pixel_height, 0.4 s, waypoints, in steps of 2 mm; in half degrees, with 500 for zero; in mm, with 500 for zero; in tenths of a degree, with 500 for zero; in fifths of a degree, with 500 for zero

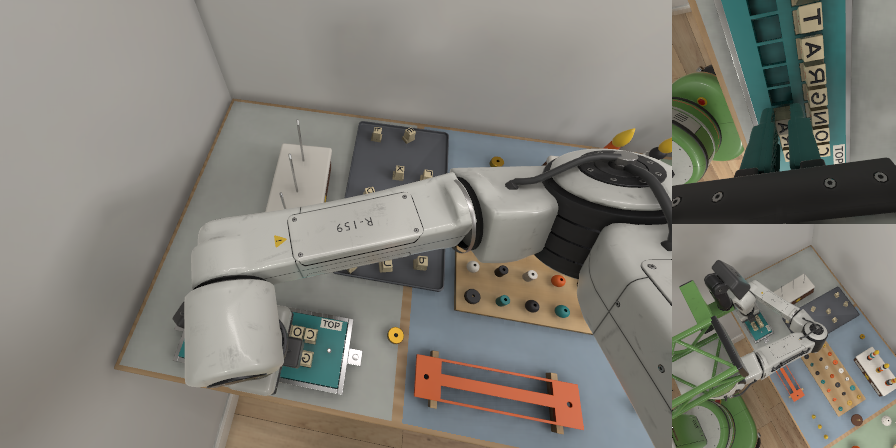R -88 501 32, -2 100 0, 17 0 99, 15. Base. Head 11 64. Camera 1350, 0 90 43, 100 0 0

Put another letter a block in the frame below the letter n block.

R275351422500500500493 E501500
